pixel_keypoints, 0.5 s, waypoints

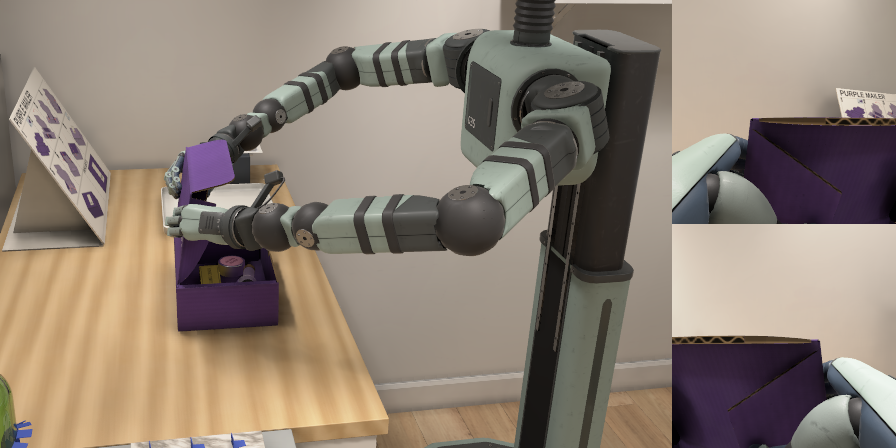R -257 -63 1562, 4 79 -61, -95 -16 -27, 36, tips 13 14 104, 17 63 105, 3 64 105, -11 63 102. L -227 -2 1417, -28 12 95, 95 16 26, 39, tips 12 -12 104, 17 -63 105, 4 -64 105, -11 -63 102. Base. Camera 1530, 3 -92 -39

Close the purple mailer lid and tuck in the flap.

R388396513386472509363452508t499503499i500496499m500496499r501498499 L405507517391522511369503511t500492499i500508499m500506500r500501500 B500501500
